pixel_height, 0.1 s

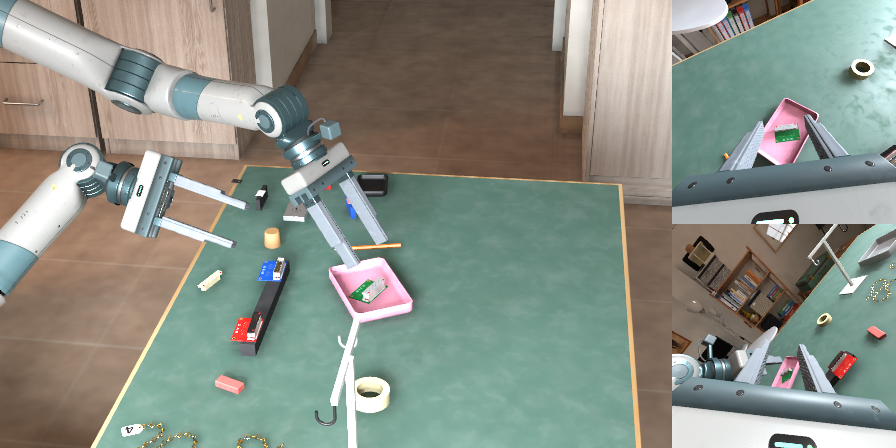R -190 859 1478, 92 21 -34, -36 81 -46, 50. L 11 953 1547, 49 80 -33, -56 0 -83, 75. Camera 1042, -2 51 86, 100 4 0

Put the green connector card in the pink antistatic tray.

R233222182 L354217138500500500500
